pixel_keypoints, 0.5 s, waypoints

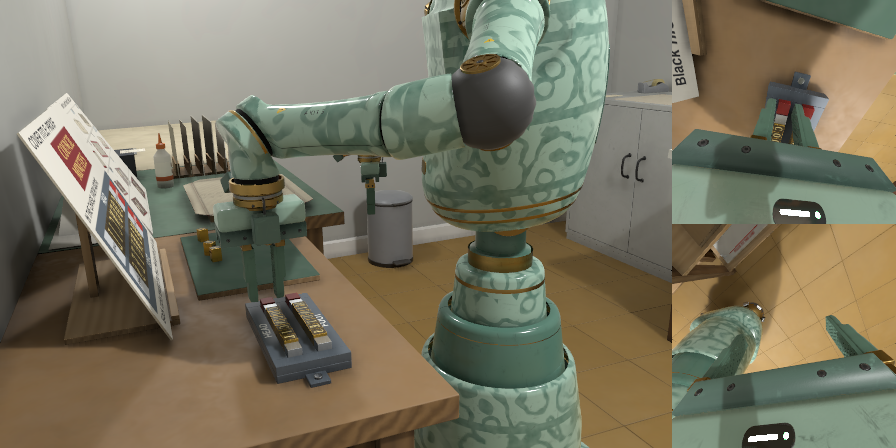R 95 -54 1649, 5 96 28, 4 -29 96, 110. L -94 87 806, 4 95 29, 95 -13 29, 24. Base. Camera 1181, -5 -95 -29

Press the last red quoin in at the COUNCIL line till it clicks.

R532404500 L431416459469546469406560453 B500500500
